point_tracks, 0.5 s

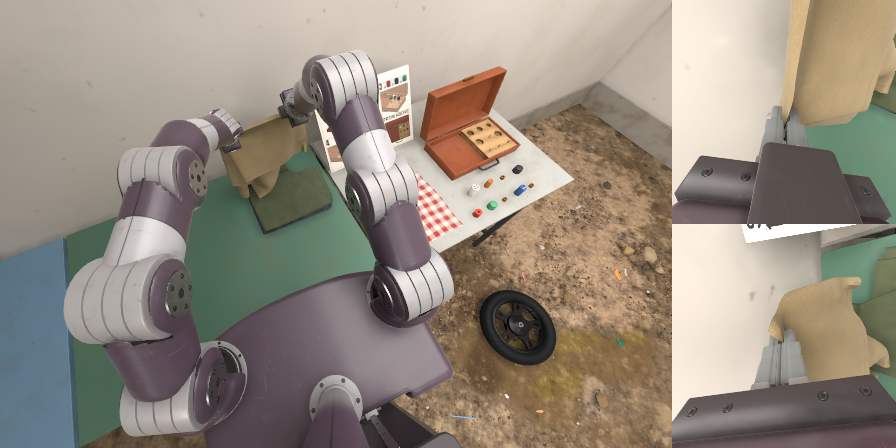R -148 -356 847, -31 -25 92, 33 88 35, 4. L -330 -265 804, -32 -21 92, 33 89 32, 7. Base. Camera 897, 0 -46 -89
0: (295.2, 105.8, 0.736)
1: (287.3, 107.9, 0.842)
2: (290.2, 115.6, 0.851)
10: (224.0, 131.8, 0.694)
11: (228.5, 140.4, 0.809)
12: (224.3, 131.5, 0.800)
base: (0.000, 0.000, 0.000)

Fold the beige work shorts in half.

0: (295.1, 102.6, 0.742)
1: (287.1, 105.6, 0.848)
2: (289.5, 112.0, 0.855)
10: (224.1, 129.8, 0.699)
11: (228.2, 137.9, 0.813)
12: (224.3, 129.5, 0.805)
